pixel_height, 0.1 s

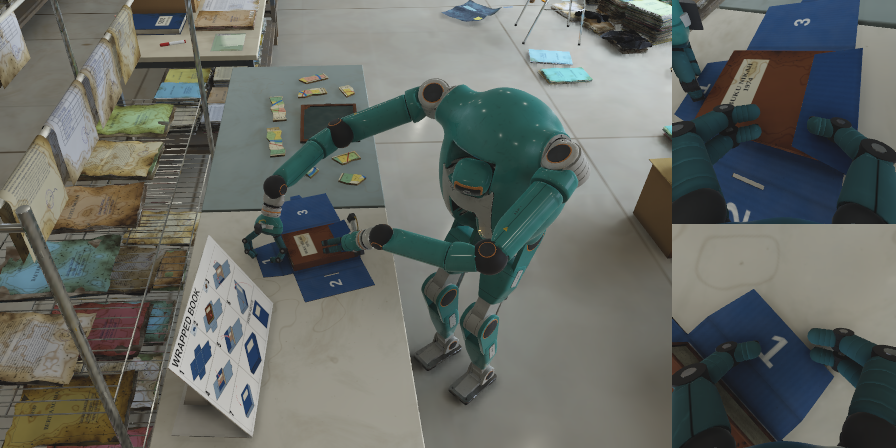R -233 1268 1341, -19 88 -43, -93 -2 36, 48, tips 0 -32 129, 12 31 131, -12 35 132. L -9 1231 1370, -56 62 55, 81 26 53, 46, tips 0 32 130, 12 -31 130, -12 -31 131. Base. Camera 1277, 0 64 77, 100 1 0

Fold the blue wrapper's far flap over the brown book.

R262258013500500499497i500501500m500494498 L334245039499500501503t500503502i500500500m500500500 B500500500
